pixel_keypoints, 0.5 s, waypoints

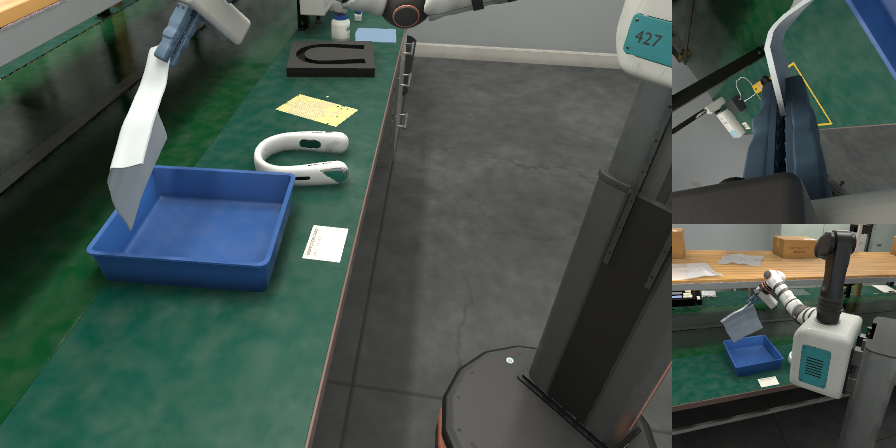R -246 -247 761, -47 88 3, 42 19 89, 3. Camera 640, 0 -79 -61

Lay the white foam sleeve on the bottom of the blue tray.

R370133523332233536340240530
